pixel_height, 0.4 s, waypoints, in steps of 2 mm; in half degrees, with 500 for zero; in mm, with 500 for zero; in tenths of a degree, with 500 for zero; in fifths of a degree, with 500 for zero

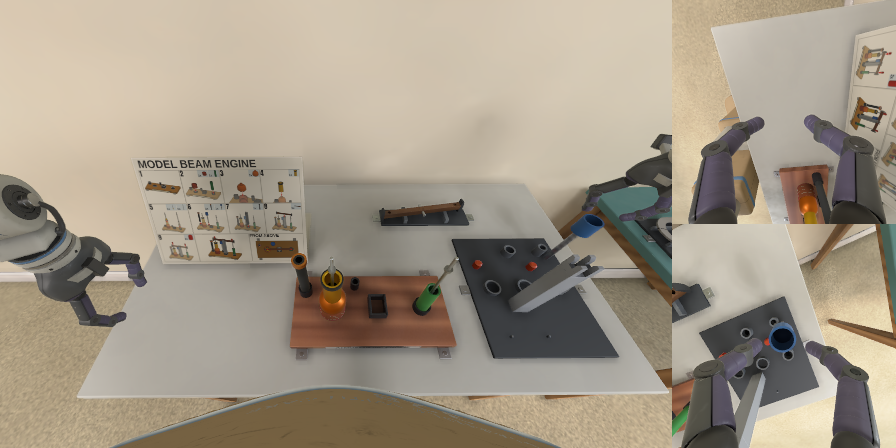R 578 397 348, 7 99 15, 91 0 -41, 51, tips 0 -34 146, 0 33 147. L -373 433 172, 0 100 0, 8 0 100, 47, tips 0 32 146, 0 -31 147. Base. Head 0 52. Camera 1385, 0 79 62, 100 0 0

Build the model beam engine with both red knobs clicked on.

R590222472501500500501t500499500i500500500 L128297476500500500500t500500500i500499500 E499500
